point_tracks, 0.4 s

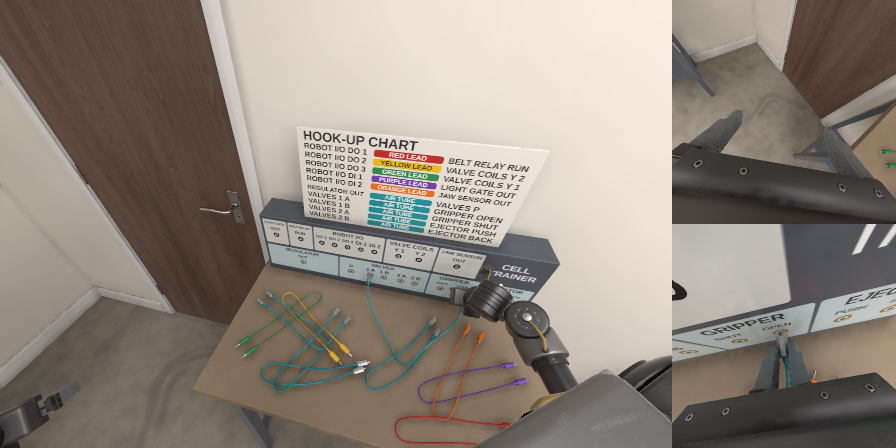R 383 229 822, 15 25 96, 97 15 -19, 14. L -563 339 504, -34 18 92, 87 -32 38, 110. Base. Head -22 40. Camera 1626, 0 -77 -64
0: (474.7, 299.0, 0.707)
1: (455.1, 297.2, 0.825)
2: (466.9, 299.5, 0.819)
10: (-25.2, 442.0, 0.393)
11: (75.2, 385.8, 0.528)
12: (-15.3, 426.3, 0.479)
base: (0.000, 0.000, 0.000)
head: (-0.376, 0.698)

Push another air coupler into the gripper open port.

0: (474.0, 295.4, 0.715)
1: (457.1, 294.4, 0.832)
2: (464.0, 295.7, 0.828)
10: (-24.4, 441.2, 0.393)
11: (75.6, 385.4, 0.529)
12: (-14.7, 425.8, 0.480)
